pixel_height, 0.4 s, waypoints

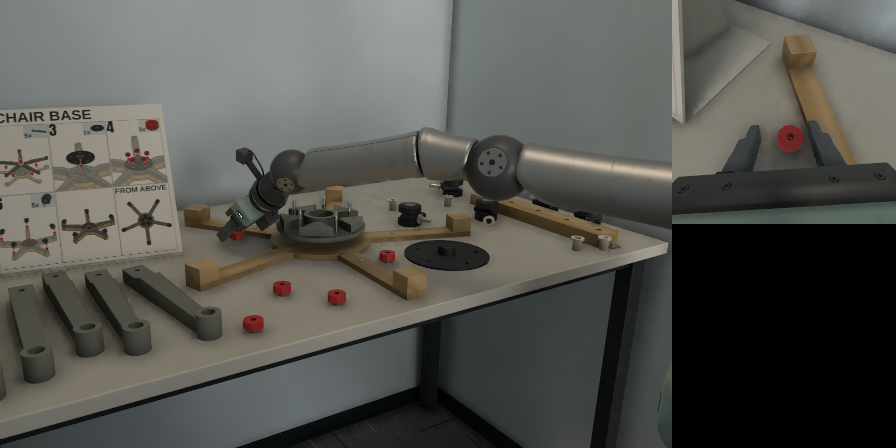R -201 401 1239, -56 64 52, 56 -17 81, 53. Camera 427, 0 30 95, 100 -1 0

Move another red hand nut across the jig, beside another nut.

R233227026500500500447
